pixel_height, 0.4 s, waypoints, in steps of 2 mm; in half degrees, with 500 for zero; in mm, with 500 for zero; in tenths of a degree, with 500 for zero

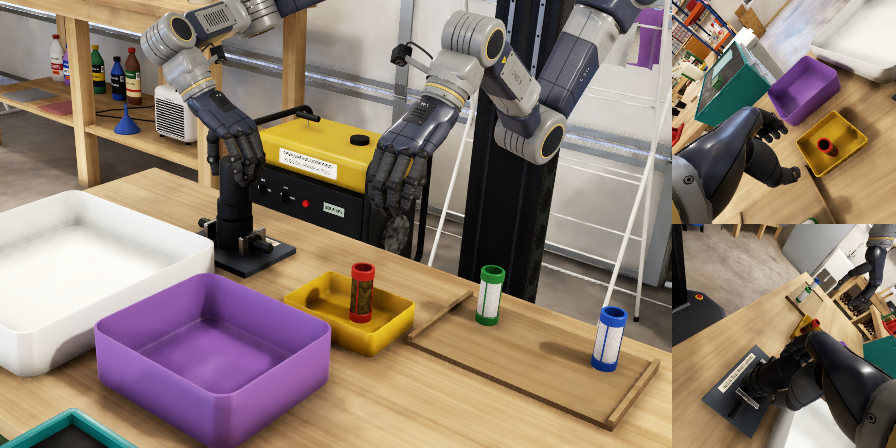R -147 484 1287, 0 100 0, 90 0 -44, 53, tips 15 12 125, 21 81 126, 4 81 126, -13 81 121, -28 83 110. L 105 422 1051, 0 100 0, 70 0 72, 56, tips 15 -11 125, 21 -83 126, 3 -82 126, -13 -83 121, -27 -84 109. Base. Camera 1429, 2 41 91, 100 -5 0

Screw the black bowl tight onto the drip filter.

R232171472500399500499t500500500i500500500m500500500r500500500l500500500 L397196504500500500501t500500500l500500500
